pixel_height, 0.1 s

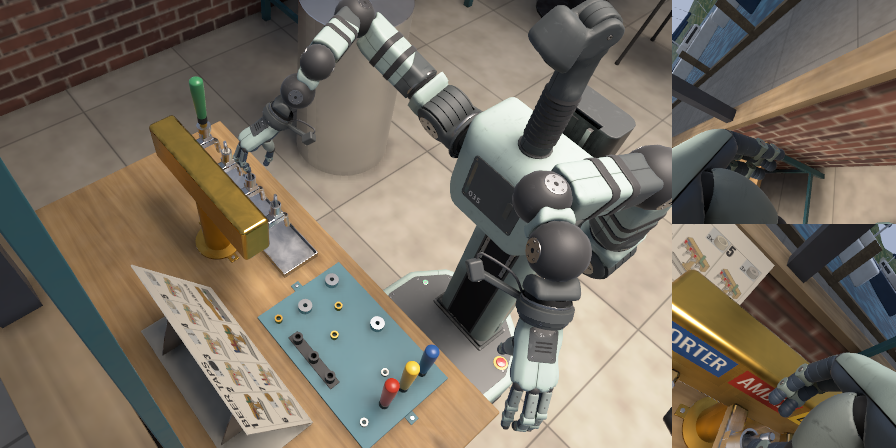R -114 929 816, -1 100 0, -94 -1 -35, 29, tips 13 18 104, 20 61 105, 5 60 105, -8 34 55. L 271 694 247, -1 100 -1, 8 1 100, 81, tips 13 10 103, 18 -89 104, 3 -89 105, -11 -90 102. Base. Camera 1237, 5 81 58, 100 -7 0

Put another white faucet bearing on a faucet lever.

R270179305500483499501t500500500i500500500m500500500r500500500 L505384542500500500500 B500500500
